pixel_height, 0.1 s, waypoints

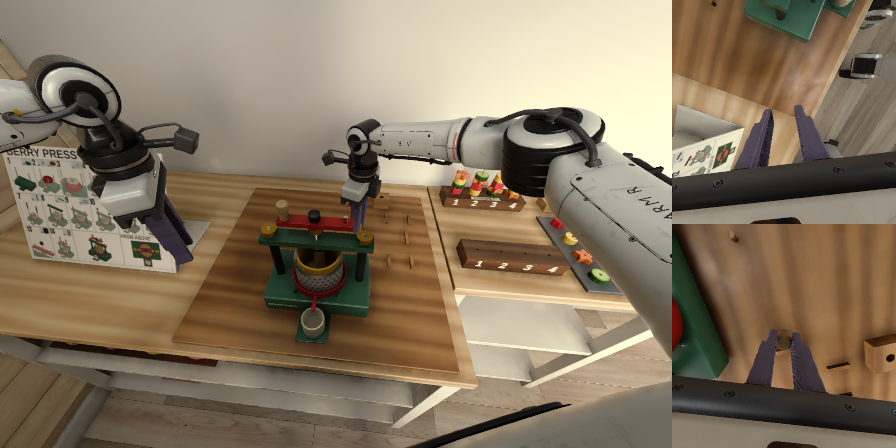R 61 490 487, 0 100 1, 47 -1 88, 20. L -276 344 283, 0 100 0, 40 0 -91, 31. Base. Head -14 45. Camera 548, 0 71 71, 100 0 0

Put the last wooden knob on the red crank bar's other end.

R356220094500515500492 L182247205500500500500 B500500500 E501500
